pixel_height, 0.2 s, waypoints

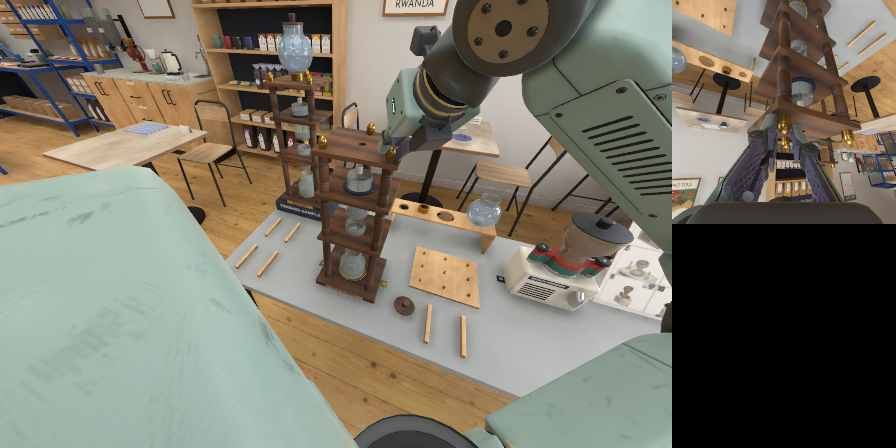R 96 152 371, -9 69 72, -99 0 -13, 17. Base. Head 48 42. Camera 615, 0 67 75, 100 0 0

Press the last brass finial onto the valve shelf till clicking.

R392144464497500500483 B500500500 E499500
